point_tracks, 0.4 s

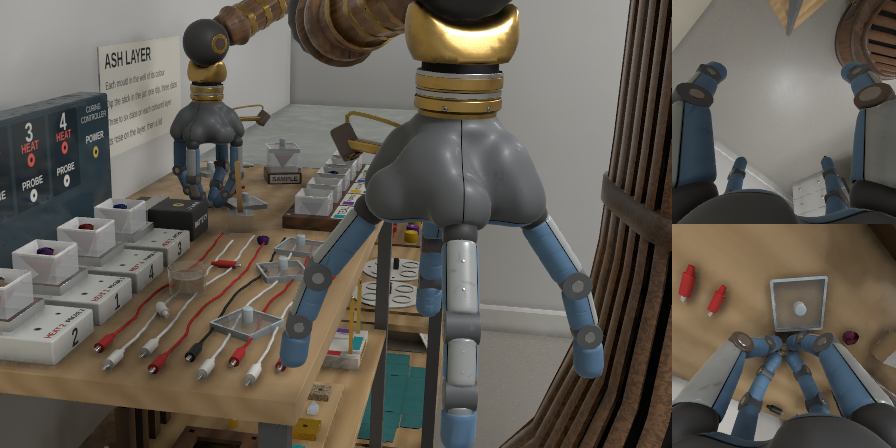R -237 -50 1533, -3 96 28, -32 26 -91, 17, tips 0 -18 179, 18 0 179, 0 18 179, -19 0 179. L 79 96 618, -3 96 27, 2 -27 96, 195, tips 0 110 179, 110 0 179, 0 -110 179, -110 0 179. Camera 399, 3 -96 -27
0: (206.6, 132.4, 1.500)
1: (212.1, 194.0, 1.550)
2: (203.1, 198.5, 1.517)
3: (0.000, -0.018, 0.179)
4: (0.018, 0.000, 0.179)
5: (0.000, 0.018, 0.179)
6: (-0.019, 0.000, 0.179)
10: (450.3, 195.5, 0.585)
11: (427.9, 298.7, 0.722)
12: (456.8, 423.3, 0.515)
13: (0.000, 0.110, 0.179)
14: (0.110, 0.000, 0.179)
15: (0.000, -0.110, 0.179)
16: (-0.110, 0.000, 0.179)

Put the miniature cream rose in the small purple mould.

0: (210.1, 123.9, 1.496)
1: (213.8, 186.9, 1.539)
2: (208.6, 189.3, 1.520)
3: (0.000, -0.014, 0.177)
4: (0.012, 0.000, 0.176)
5: (0.000, 0.012, 0.176)
6: (-0.013, 0.000, 0.176)
10: (450.0, 195.4, 0.586)
11: (427.7, 298.5, 0.722)
12: (456.3, 423.2, 0.515)
